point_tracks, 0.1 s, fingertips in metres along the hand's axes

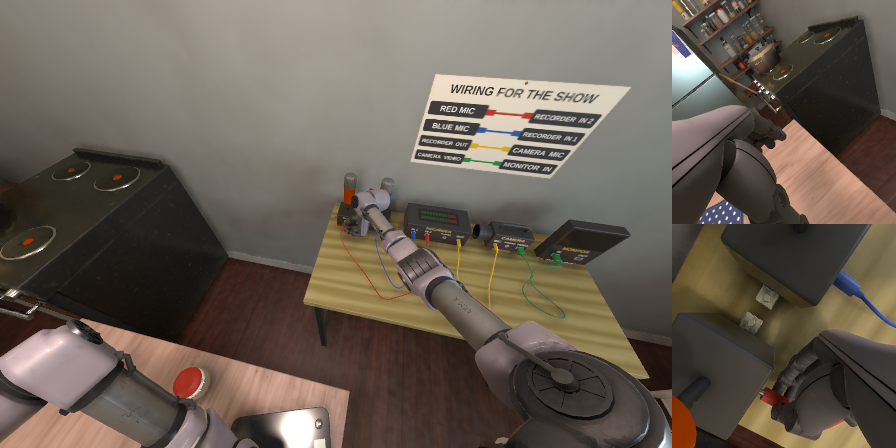R 44 10 966, -81 17 56, 50 69 52, 7, tips 13 36 123, 21 58 125, 5 58 125, -12 43 56, -28 40 51. L -448 254 401, -3 59 81, 92 34 -21, 96, tips 15 12 123, 26 -105 124, 5 -106 125, -16 -106 122, -40 -102 103. Base. Head -46 49. Camera 779, 0 -66 -75
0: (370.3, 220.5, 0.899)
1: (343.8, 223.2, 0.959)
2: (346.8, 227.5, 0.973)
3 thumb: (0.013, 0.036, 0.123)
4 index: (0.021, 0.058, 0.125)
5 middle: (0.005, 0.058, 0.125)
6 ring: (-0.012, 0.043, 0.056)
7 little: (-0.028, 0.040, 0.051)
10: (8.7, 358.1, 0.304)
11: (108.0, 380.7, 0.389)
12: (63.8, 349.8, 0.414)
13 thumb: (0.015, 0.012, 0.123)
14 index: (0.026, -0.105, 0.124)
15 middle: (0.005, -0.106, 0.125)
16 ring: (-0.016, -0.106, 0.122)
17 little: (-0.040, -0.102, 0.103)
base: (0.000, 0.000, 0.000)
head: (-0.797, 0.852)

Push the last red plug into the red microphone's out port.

0: (371.1, 216.3, 0.904)
1: (345.1, 219.6, 0.966)
2: (347.3, 222.7, 0.977)
3 thumb: (0.023, 0.081, 0.095)
4 index: (0.019, 0.031, 0.111)
5 middle: (0.005, 0.035, 0.110)
7 little: (-0.027, 0.040, 0.051)
10: (9.8, 356.1, 0.305)
11: (108.7, 378.9, 0.390)
12: (64.6, 348.2, 0.415)
